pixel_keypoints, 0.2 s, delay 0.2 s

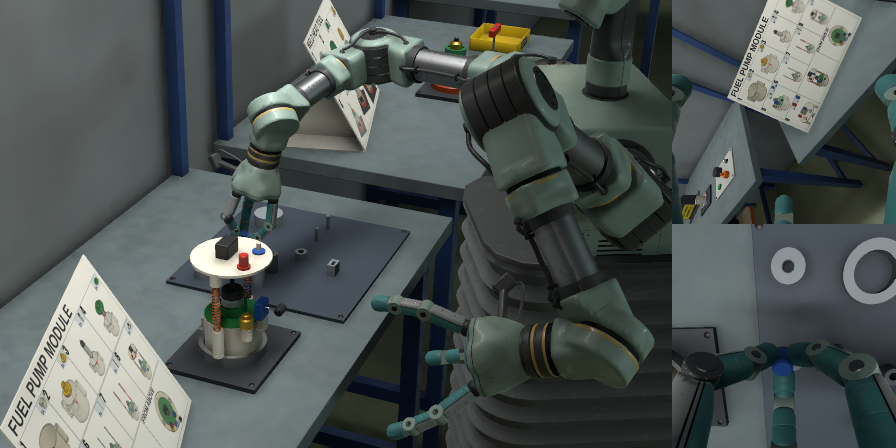R -168 18 2053, -25 86 45, 78 -9 62, 10, tips 0 -13 146, 11 6 146, -11 7 146. L 81 161 1291, -86 15 48, 49 2 87, 142, tips 0 82 147, 71 -41 147, -71 -41 147. Base. Camera 1062, 2 -89 -46

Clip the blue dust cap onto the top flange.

R440402450408489447417489445t500511494i485492491m514492491 L666693500 B500500500
